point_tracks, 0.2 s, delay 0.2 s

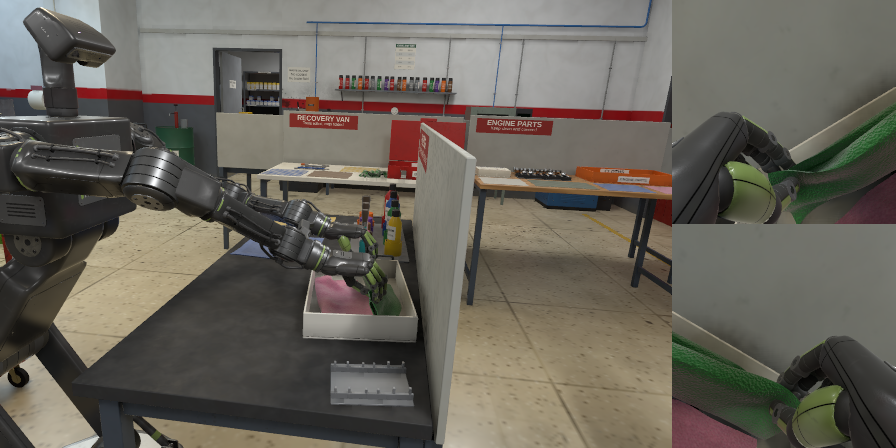R 80 156 1001, 45 84 29, 89 -43 -16, 1, tips 18 45 121, 21 62 126, 3 60 126, -12 53 122, -27 55 109. L 80 102 1203, 46 88 12, -88 45 13, 3, tips 17 -44 121, 21 -62 126, 4 -62 126, -13 -54 122, -27 -56 109. Base. Camera 481, 4 -97 -25
0: (346.9, 248.6, 0.966)
1: (366.9, 295.2, 1.003)
2: (375.3, 291.5, 1.000)
3: (0.018, 0.045, 0.121)
4: (0.021, 0.062, 0.126)
5: (0.003, 0.060, 0.126)
6: (-0.012, 0.053, 0.122)
7: (-0.027, 0.055, 0.109)
10: (344.3, 221.5, 1.189)
11: (361.4, 263.1, 1.204)
12: (368.9, 259.4, 1.201)
13: (0.017, -0.044, 0.121)
14: (0.021, -0.062, 0.126)
15: (0.004, -0.062, 0.126)
16: (-0.013, -0.054, 0.122)
17: (-0.027, -0.056, 0.109)
base: (0.000, 0.000, 0.000)

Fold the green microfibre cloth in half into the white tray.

0: (338.7, 250.8, 0.968)
1: (356.3, 298.2, 1.005)
2: (364.7, 295.1, 1.002)
3: (0.019, 0.066, 0.111)
4: (0.020, 0.042, 0.118)
5: (0.005, 0.050, 0.122)
6: (-0.012, 0.054, 0.122)
10: (336.6, 223.8, 1.191)
11: (353.3, 265.3, 1.207)
12: (360.1, 262.2, 1.204)
13: (0.019, -0.065, 0.111)
14: (0.020, -0.044, 0.119)
15: (0.005, -0.051, 0.121)
